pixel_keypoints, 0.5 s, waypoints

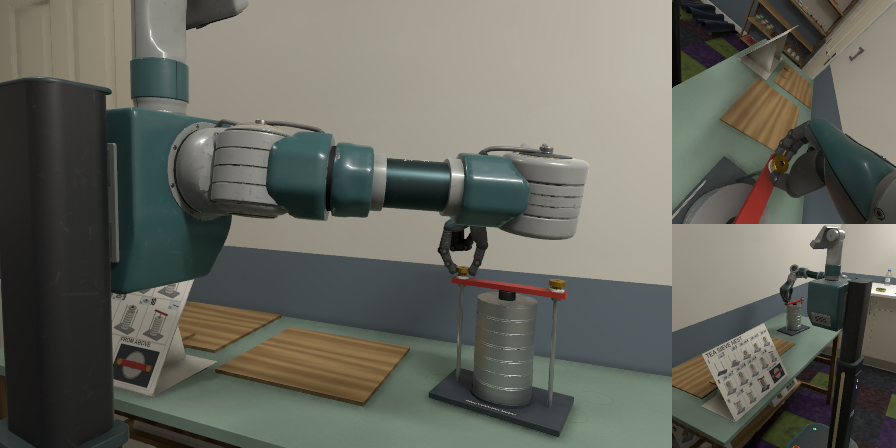R 247 85 912, -2 99 12, -88 -8 47, 20, tips 16 27 125, 24 62 125, 6 61 125, -10 40 65, -21 39 59. Base. Camera 416, 2 -100 -10

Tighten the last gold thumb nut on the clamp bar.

R626471502627564499620560502t501517495i499493498m500494497r500500496l501501496 B500500500
